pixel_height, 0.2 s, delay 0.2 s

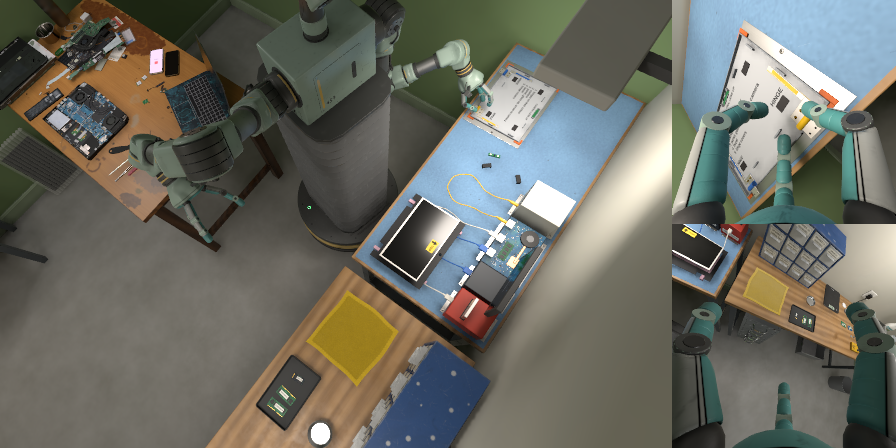R -418 927 327, 53 63 -57, -69 -8 -72, 142, tips 0 -82 147, 71 41 147, -71 41 147. L 421 1328 918, 52 76 -39, -83 34 -44, 45, tips 0 31 147, 25 -14 146, -27 -15 147. Base. Camera 1379, -10 94 32, 99 11 0

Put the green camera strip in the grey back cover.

R216222452500500500500 L482099073500500500498t500498500i500500500m501500500 B500500500
